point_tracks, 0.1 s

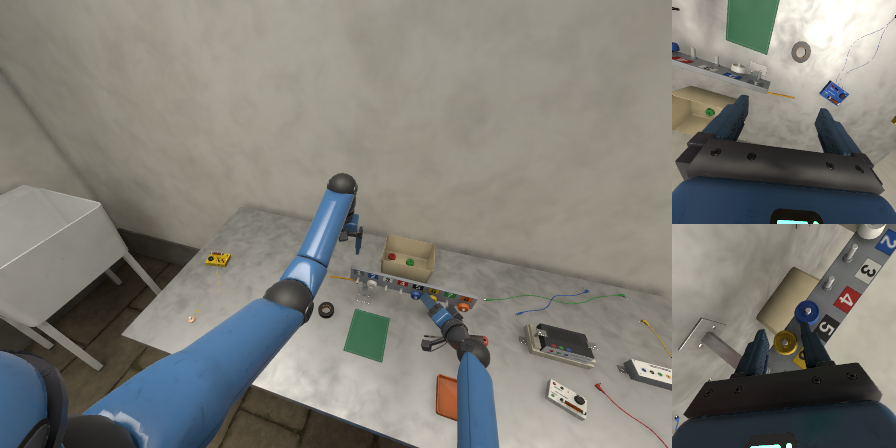R 310 259 874, -15 -30 94, -68 -66 -32, 46. L 16 72 835, 0 74 67, -99 -11 12, 94. Base. Camera 899, 0 -74 -67
0: (449.2, 325.8, 0.761)
1: (434.6, 307.2, 0.884)
2: (423.4, 295.9, 0.863)
10: (340.8, 216.9, 0.755)
11: (322.4, 243.7, 0.842)
12: (358.3, 248.1, 0.828)
base: (0.000, 0.000, 0.000)

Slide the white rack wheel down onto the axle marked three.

0: (449.3, 326.4, 0.759)
1: (434.7, 307.7, 0.882)
2: (423.4, 296.3, 0.862)
